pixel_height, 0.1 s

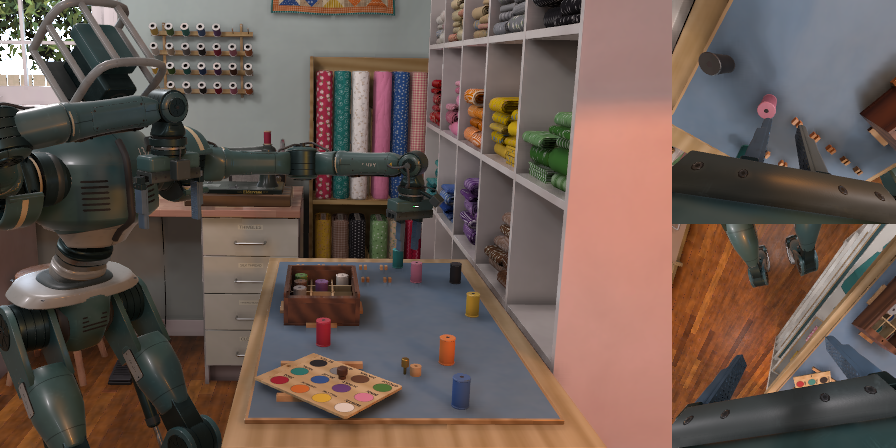R -309 293 1343, 0 100 0, 66 0 75, 110. L 187 452 1775, -3 100 2, -87 -2 -48, 33. Base. Camera 560, 0 22 98, 100 -1 0

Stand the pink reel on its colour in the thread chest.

R170216267 L415246103498503496500 B500500500
